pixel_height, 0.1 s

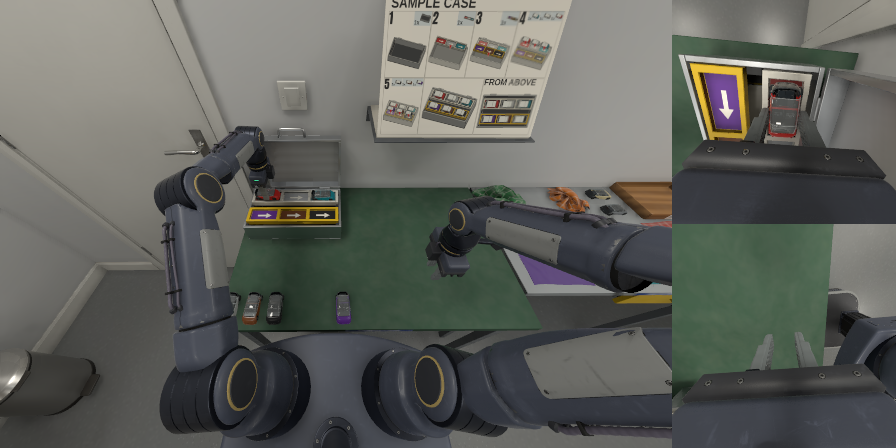R 262 548 271, 0 100 0, 0 0 -100, 30. L -260 596 616, 0 100 1, 0 -1 100, 42. Base. Head 0 52. Camera 706, 0 79 61, 100 0 0

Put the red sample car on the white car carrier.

R433269157 L266191107500500500494 B500500500
